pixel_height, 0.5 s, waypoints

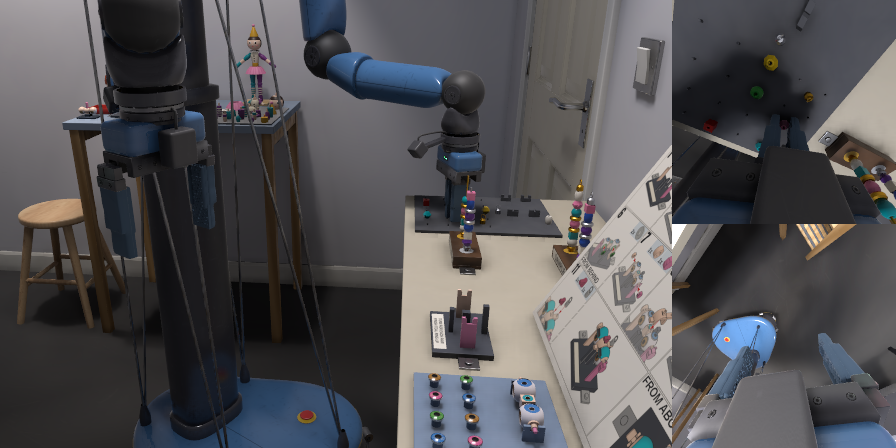R -186 235 604, 0 100 0, -61 0 -80, 94. L 222 380 1051, 0 100 0, 21 0 -98, 14. Base. Camera 403, 0 36 93, 100 1 0

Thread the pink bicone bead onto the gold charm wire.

R165228168 L457193065500499500486 B500500500
